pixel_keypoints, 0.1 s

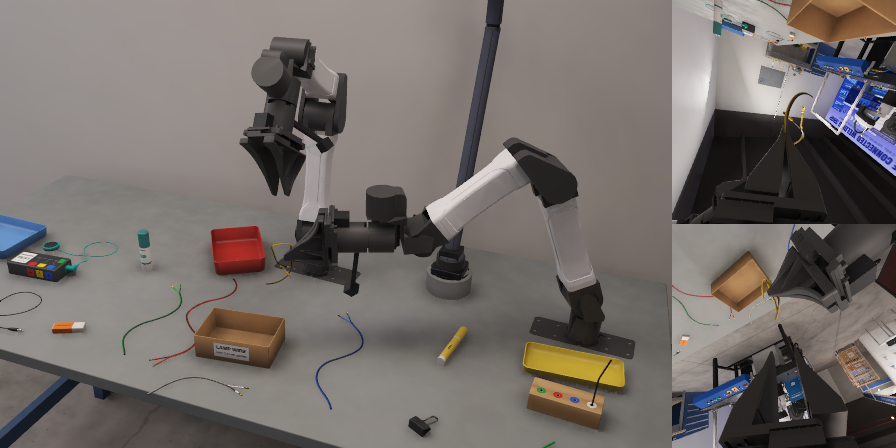R -99 -63 1271, -16 97 -18, 84 4 -55, 26. L -86 63 1312, -100 1 3, -3 52 -86, 0. Camera 830, 1 -90 -45

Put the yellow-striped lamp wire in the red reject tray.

R451365494432460500450460497 L517548500453553500454544500
